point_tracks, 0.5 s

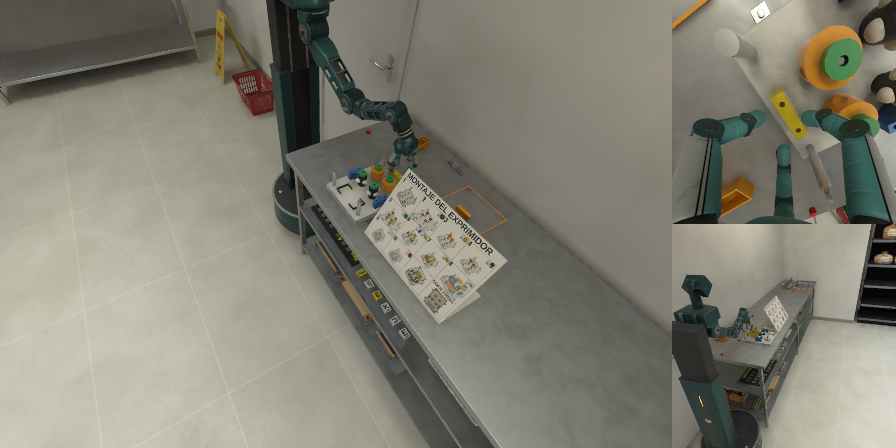R 263 -236 1360, -9 64 76, -87 -43 25, 49, tips 0 -33 152, 28 16 152, -28 16 152. Base. Camera 1005, 3 -61 -79
0: (405.4, 142.8, 1.268)
1: (405.5, 169.8, 1.351)
2: (390.4, 163.5, 1.368)
3: (0.000, -0.033, 0.152)
4: (0.028, 0.016, 0.152)
5: (-0.028, 0.016, 0.152)
base: (0.000, 0.000, 0.000)

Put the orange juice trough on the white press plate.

0: (416.1, 128.5, 1.326)
1: (421.2, 154.5, 1.414)
2: (396.7, 149.4, 1.425)
3: (0.000, -0.052, 0.152)
4: (0.045, 0.026, 0.152)
5: (-0.045, 0.026, 0.152)
